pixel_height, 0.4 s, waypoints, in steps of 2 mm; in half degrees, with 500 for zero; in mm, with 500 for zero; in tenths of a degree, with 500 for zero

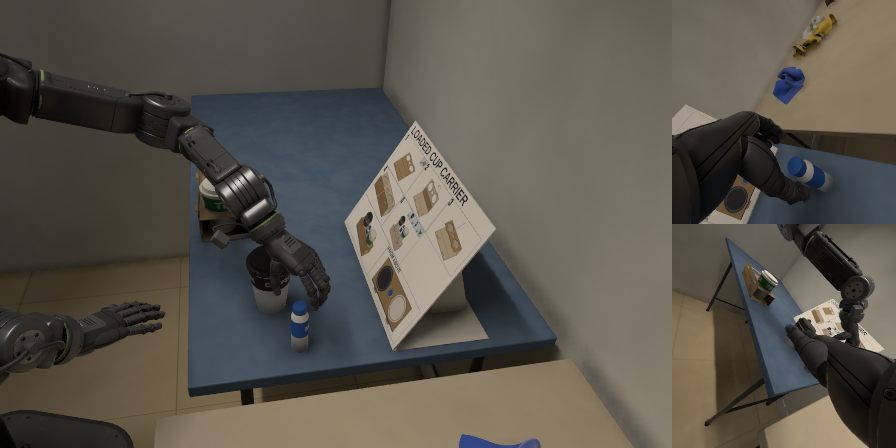R -317 673 595, 11 98 17, 52 -21 83, 25, tips 47 87 63, 23 120 81, 4 129 85, -15 122 81, -33 101 74. L -43 660 720, 9 99 -5, -86 10 50, 68, tips 13 1 104, 17 -80 106, 3 -80 105, -10 -80 102, -23 -81 89. Base. Camera 1550, 2 57 82, 100 -4 0

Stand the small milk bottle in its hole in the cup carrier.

R113352438500500500501r500500500l499501498 L298311426501500500487t500493500i500506500m500508500r500508500l500503501 B500500500
